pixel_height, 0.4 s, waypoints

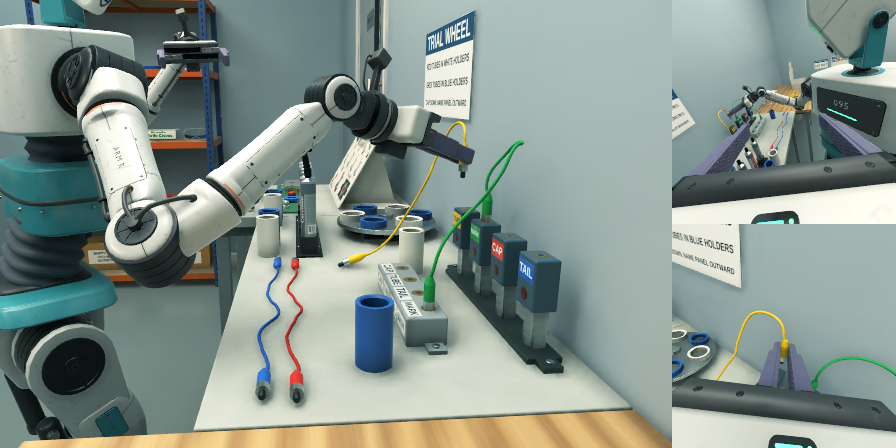R 203 86 840, 81 34 48, 53 -4 -85, 13. L -318 -89 1213, 30 22 -93, -95 5 -29, 128. Camera 306, 0 23 97, 100 0 0

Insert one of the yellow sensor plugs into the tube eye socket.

R465179176506500498487 L194060395
